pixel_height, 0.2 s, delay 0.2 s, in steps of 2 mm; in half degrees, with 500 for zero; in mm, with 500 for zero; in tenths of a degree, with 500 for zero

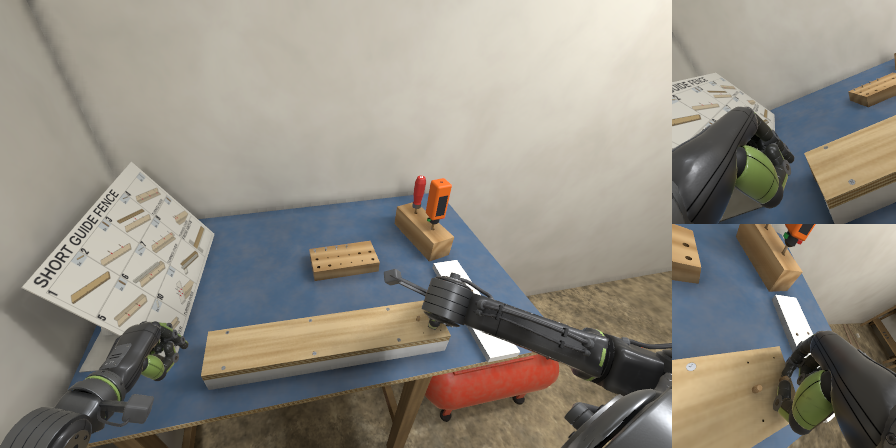R 220 596 410, 0 100 2, 56 -1 83, 0, tips 17 38 105, 19 56 106, 7 45 63, -10 43 56, -22 42 51. L -286 540 314, 28 83 49, 16 46 -87, 0, tips 21 -44 80, 17 -48 124, 6 -44 75, -10 -40 66, -22 -38 59. Base. Camera 1449, 0 62 78, 100 0 0

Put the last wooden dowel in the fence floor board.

R435318428498500500500t506529477i507471477m500500501r500500500l500500500 L181344454500500500500t500500500i499500500m500501500r500500500l501500501 B500500500
